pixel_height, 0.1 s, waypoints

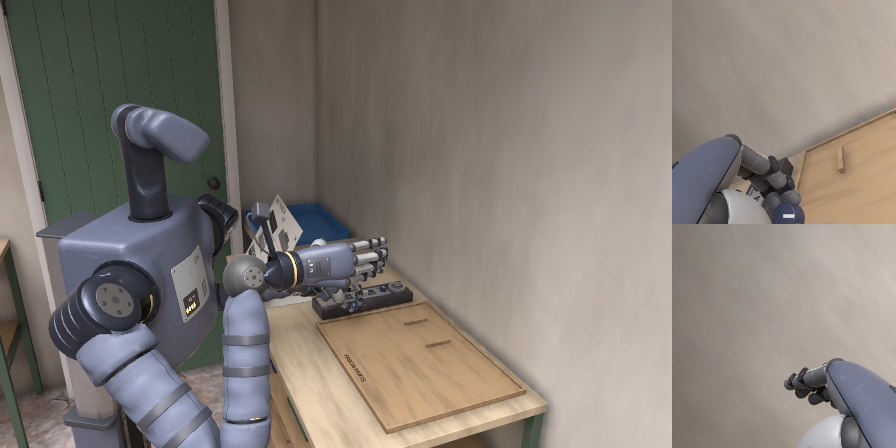R 29 363 876, 37 14 92, 93 -11 -36, 96, tips 15 -12 123, 21 106 124, 4 106 125, -13 107 122, -28 104 102. L 58 755 1357, 44 87 23, -68 49 -55, 15, tips 16 -30 124, 23 -57 125, 5 -62 125, -10 -42 56, -22 -42 51. Base. Camera 871, 0 35 94, 100 0 0

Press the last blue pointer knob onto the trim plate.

R350242509 L338291117487483520486t501482495i499506498m500510496r500500500l500500500 B500500500
